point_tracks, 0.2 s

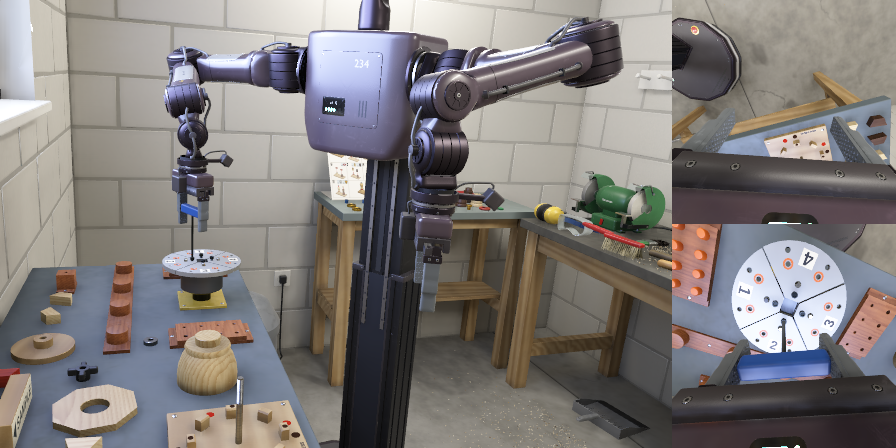R -338 -4 1361, -6 97 24, 69 22 -69, 79. L 133 97 873, -7 97 24, -6 24 -97, 110. Base. Camera 552, 7 -97 -25
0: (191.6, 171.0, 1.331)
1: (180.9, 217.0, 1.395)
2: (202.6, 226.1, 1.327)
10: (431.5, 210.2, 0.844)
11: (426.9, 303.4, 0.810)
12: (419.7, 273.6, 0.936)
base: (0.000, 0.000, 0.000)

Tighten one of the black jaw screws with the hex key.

0: (191.5, 171.1, 1.332)
1: (186.4, 217.1, 1.399)
2: (196.6, 226.2, 1.323)
10: (431.6, 210.3, 0.844)
11: (426.9, 303.5, 0.810)
12: (419.6, 273.7, 0.936)
